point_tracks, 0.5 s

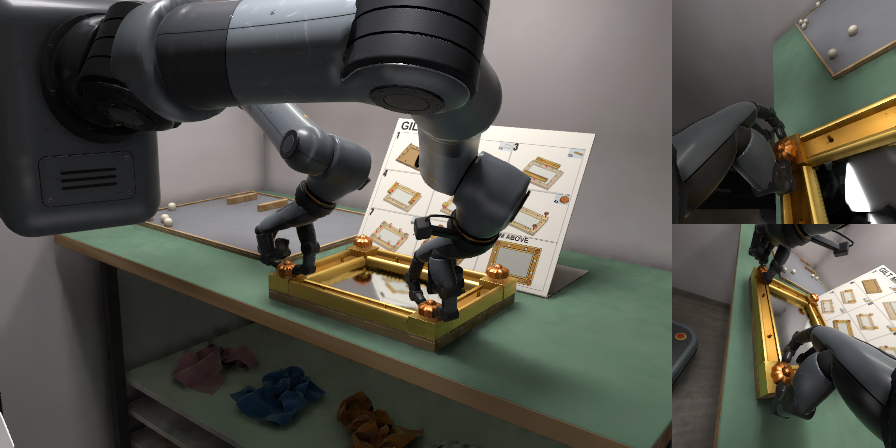R 136 123 919, -3 97 25, -28 -25 93, 16, tips 17 24 108, 26 69 109, 6 45 63, -13 42 57. L -82 81 1084, -2 97 25, 90 13 -42, 16, tips 15 -24 108, 26 -68 109, 6 -45 63, -13 -42 57. Base. Camera 393, 1 -97 -25
0: (438.0, 228.5, 0.888)
1: (437.8, 316.4, 0.902)
2: (426.8, 306.6, 0.936)
3: (0.017, 0.024, 0.108)
4: (0.026, 0.069, 0.109)
5: (0.006, 0.045, 0.063)
6: (-0.013, 0.042, 0.057)
10: (285.3, 200.8, 1.054)
11: (294.8, 273.7, 1.076)
12: (275.7, 270.2, 1.092)
13: (0.015, -0.024, 0.108)
14: (0.026, -0.068, 0.109)
15: (0.006, -0.045, 0.063)
16: (-0.013, -0.042, 0.057)
base: (0.000, 0.000, 0.000)

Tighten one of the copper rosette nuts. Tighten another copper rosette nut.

0: (437.3, 229.1, 0.890)
1: (438.6, 317.4, 0.901)
2: (426.2, 306.6, 0.939)
3: (0.017, 0.022, 0.108)
4: (0.026, 0.071, 0.109)
6: (-0.013, 0.041, 0.057)
10: (285.2, 200.9, 1.054)
11: (296.0, 274.0, 1.075)
12: (274.5, 270.0, 1.093)
13: (0.015, -0.020, 0.108)
14: (0.026, -0.072, 0.109)
